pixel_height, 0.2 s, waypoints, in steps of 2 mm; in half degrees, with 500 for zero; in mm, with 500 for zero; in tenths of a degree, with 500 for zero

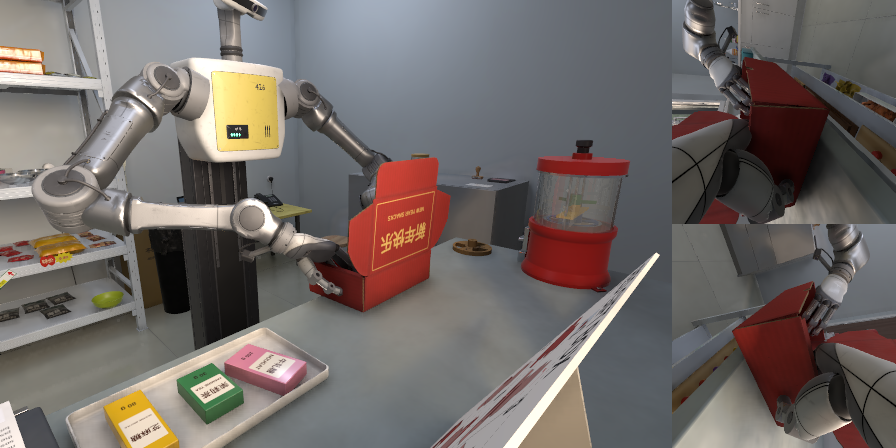R 3 332 702, 50 76 -43, 69 -5 72, 12, tips 21 61 123, 29 86 137, 11 93 141, -12 93 132. L 192 334 899, 52 68 -52, 70 2 72, 6, tips 19 -53 128, 27 -74 137, 7 -75 135, -13 -75 134. Base. Camera 1165, 0 25 97, 100 0 0

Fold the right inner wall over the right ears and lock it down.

R336294416507500494488t503517487i498489499m500500500r500501500 L412263411498500496494t501494497i500503500m500503499r500501499 B500500500
